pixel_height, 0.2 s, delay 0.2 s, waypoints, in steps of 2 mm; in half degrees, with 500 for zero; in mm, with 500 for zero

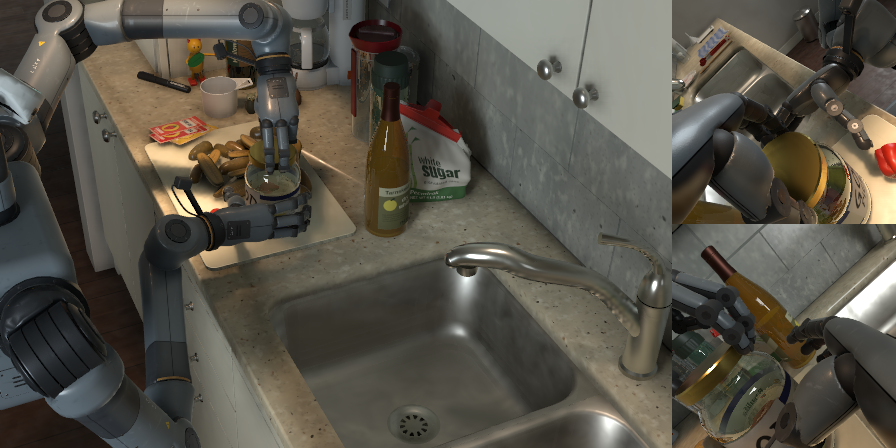R -112 1059 1500, 23 21 95, 97 0 -24, 96, tips 17 -24 116, 30 118 116, 6 119 118, -19 119 114. L -106 992 1542, -2 100 0, -23 -1 97, 74, tips 17 0 124, 28 -91 125, 6 -92 125, -14 -43 56. Camera 2075, 0 60 80, 100 -1 0

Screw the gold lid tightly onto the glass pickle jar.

R258197524501500500500t500499499i500502499m500501500r500500500 L279133556501489499485t501467498i501514500m499516498r500500500
